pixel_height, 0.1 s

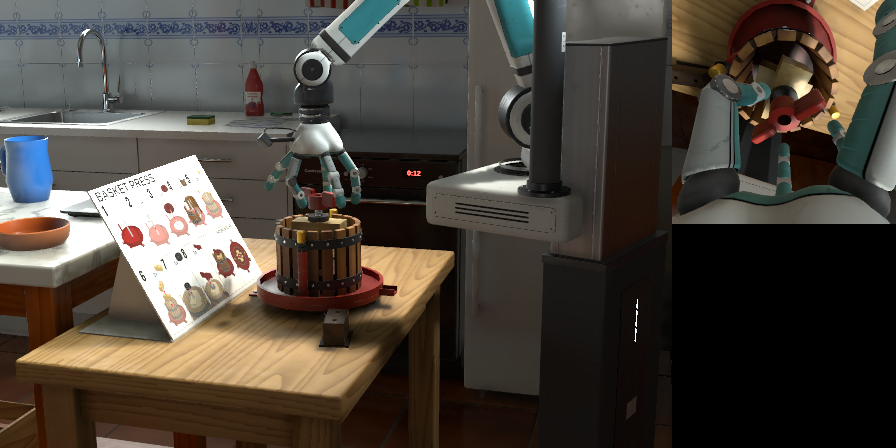R -40 369 1825, 2 100 3, 76 -4 65, 105, tips 0 -39 146, 111 -36 130, 43 59 150, -42 57 150, -110 -36 130. Base. Camera 578, 0 23 97, 100 2 0

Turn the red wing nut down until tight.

R316195213500499500514t500500500i500500500m506509497r493510497l499500499
